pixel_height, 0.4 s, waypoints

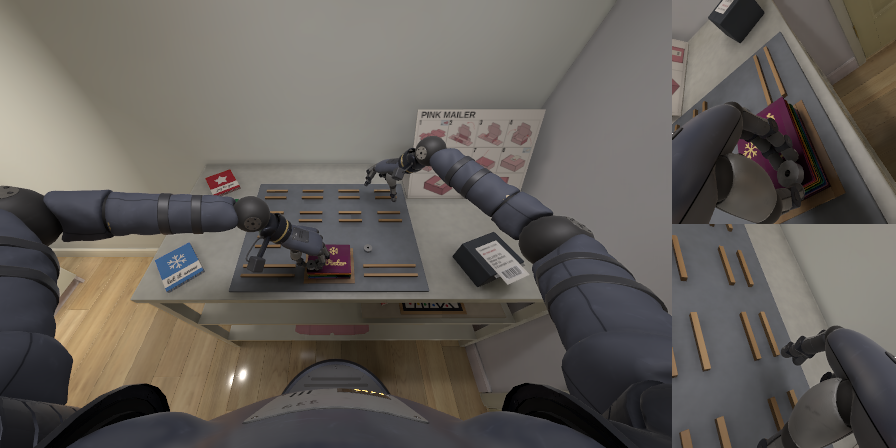R 150 525 554, -1 100 1, -70 -2 71, 96, tips 15 -9 124, 24 102 126, 6 102 125, -10 40 66, -21 39 59. L -68 542 286, -1 100 1, -100 -1 -5, 19, tips 15 -29 124, 24 -63 125, 6 -63 124, -10 -41 57, -22 -42 52. Base. Head 0 52. Camera 615, 0 79 61, 100 0 0

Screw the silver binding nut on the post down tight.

R380189090500500500500t500500500i500500500m500500500r500500500l500500500 L310263073499582500485t500491498i499502500m500503499r499499499l500500499 B500500500 E500499
